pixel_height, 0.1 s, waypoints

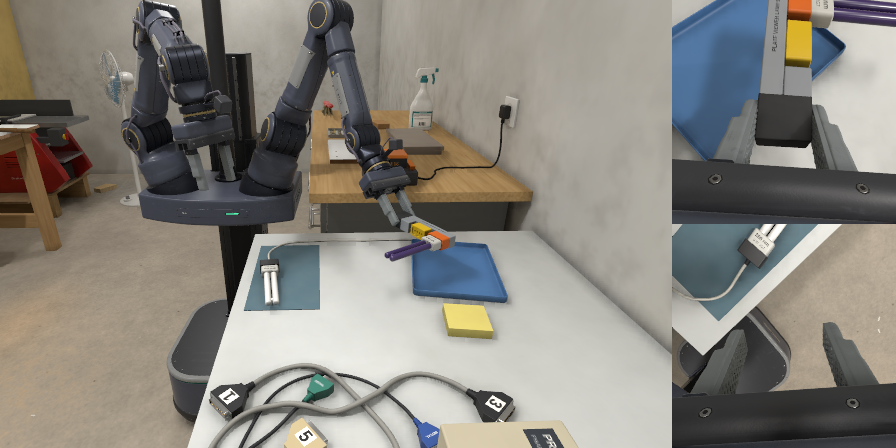R -243 264 820, 17 98 -8, -57 3 -82, 60. L 156 376 892, 40 67 -63, -84 -1 -54, 39. Camera 479, 0 40 91, 100 -1 0

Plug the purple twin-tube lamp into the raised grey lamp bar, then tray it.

R216179214501500500500 L403216102499494499461
